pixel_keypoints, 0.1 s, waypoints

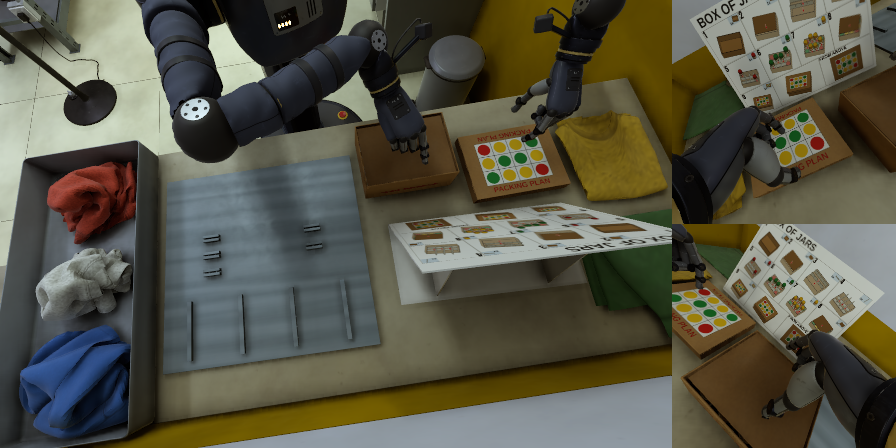R 165 -184 676, 26 26 93, 45 82 -36, 69, tips 15 -10 123, 16 104 124, 6 44 74, -10 41 66, -22 39 59. L 418 -229 689, -21 27 94, -16 -96 23, 40, tips 15 -9 124, 15 -84 126, 6 -44 74, -10 -40 66, -21 -39 60. Base. Camera 733, -6 -28 -96

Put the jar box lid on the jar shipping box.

R587328496576362495598399494t500501500i500499500m500499499r500500500l500500499 L750299493693334493700366499t500500500i499501500m500500500l500500500 B500500500
